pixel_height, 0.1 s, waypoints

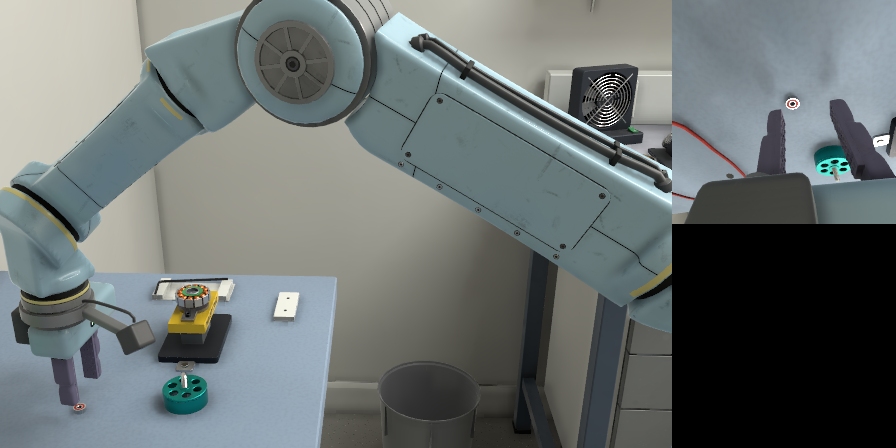R -274 470 667, -1 100 0, 19 0 98, 38. Base. Camera 502, 0 40 92, 100 1 0

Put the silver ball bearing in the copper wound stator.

R073403014500501499481 B500500500
